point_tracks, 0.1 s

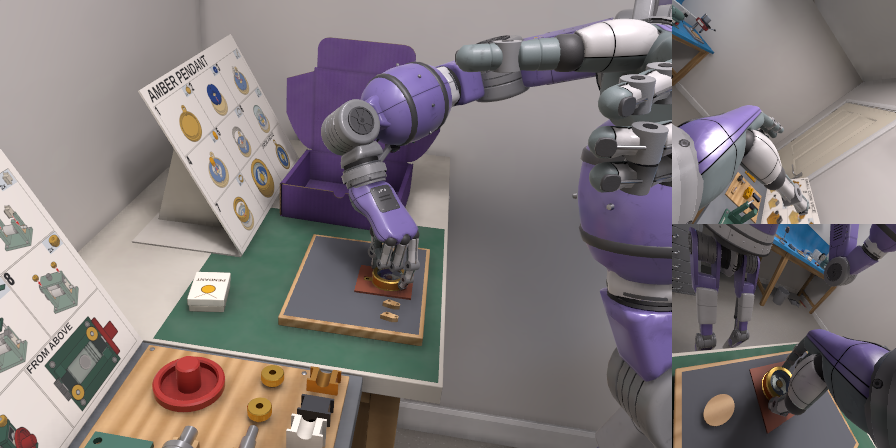R 81 72 925, -5 87 49, 55 43 -71, 30, tips 15 15 125, 16 77 125, 6 45 62, -10 43 56. L 103 -72 313, -94 14 -32, -35 -44 83, 96, tips 15 12 123, 21 -106 124, 4 -106 125, -13 -107 122. Base. Camera 540, 5 -88 -48
0: (397.0, 199.6, 0.867)
1: (379.0, 262.8, 0.943)
2: (399.7, 279.1, 0.907)
3: (0.015, 0.015, 0.125)
4: (0.016, 0.077, 0.125)
5: (0.006, 0.045, 0.062)
6: (-0.010, 0.043, 0.056)
10: (713.3, 67.1, 0.351)
11: (476.1, 57.3, 0.361)
12: (620.9, 114.5, 0.265)
13: (0.015, 0.012, 0.123)
14: (0.021, -0.106, 0.124)
15: (0.004, -0.106, 0.125)
16: (-0.013, -0.107, 0.122)
base: (0.000, 0.000, 0.000)

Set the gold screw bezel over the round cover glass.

0: (396.5, 199.7, 0.869)
1: (386.4, 264.7, 0.942)
2: (390.3, 277.5, 0.911)
3: (0.016, 0.028, 0.123)
4: (0.016, 0.065, 0.123)
6: (-0.010, 0.042, 0.056)
10: (713.2, 66.9, 0.351)
11: (476.1, 57.2, 0.361)
12: (621.0, 114.4, 0.265)
